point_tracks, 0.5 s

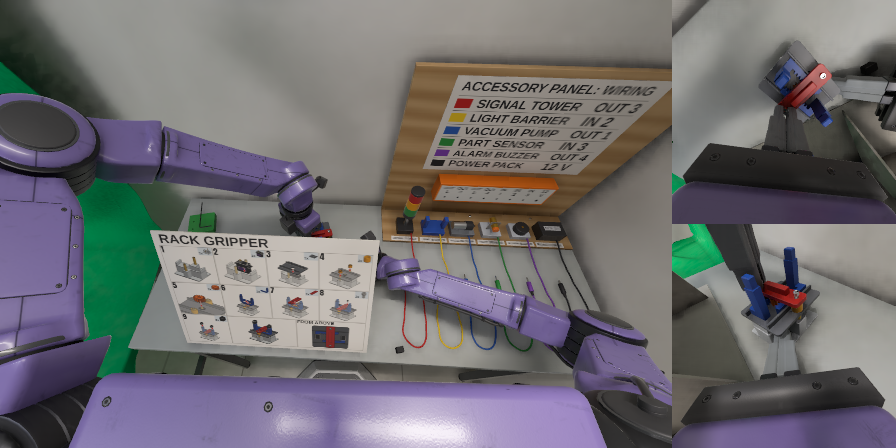R -5 76 744, -76 -19 62, 54 -71 45, 0. L -84 32 708, 0 54 84, 71 59 -38, 5. Base. Head 1 58. Camera 1539, 0 -54 -84
0: (369.9, 262.8, 0.669)
1: (331.3, 253.3, 0.739)
2: (335.2, 247.8, 0.748)
10: (297.7, 208.6, 0.606)
11: (306.2, 238.2, 0.703)
12: (299.8, 232.3, 0.712)
base: (0.000, 0.000, 0.000)
head: (0.026, 1.004)

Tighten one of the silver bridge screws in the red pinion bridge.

0: (369.7, 263.3, 0.671)
1: (331.4, 254.1, 0.742)
2: (335.4, 248.5, 0.751)
10: (297.2, 204.4, 0.613)
11: (300.5, 234.3, 0.709)
12: (304.4, 228.5, 0.719)
